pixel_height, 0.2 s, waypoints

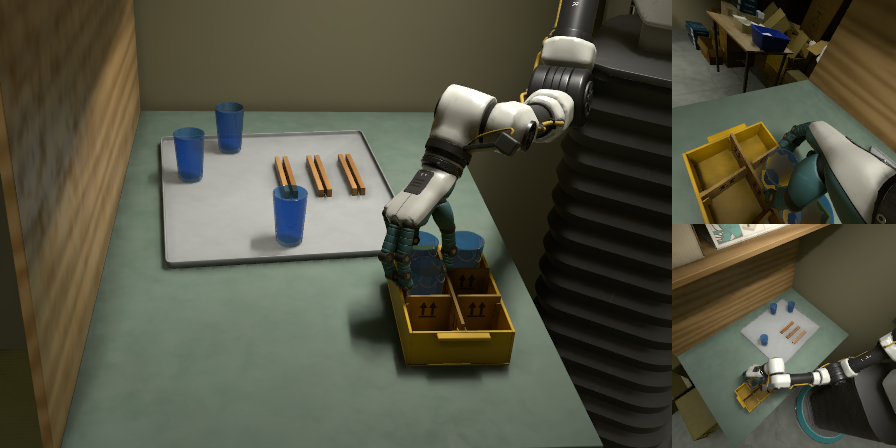R 153 670 1055, 16 97 -21, -82 1 -58, 63, tips 15 7 124, 24 86 126, 6 86 125, -10 40 64, -22 39 56. Base. Camera 756, 2 50 87, 100 -4 0

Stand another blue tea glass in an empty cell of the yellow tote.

R424257104500500500504t500497500i500503500m500504500r500500502l500500502 B500500500
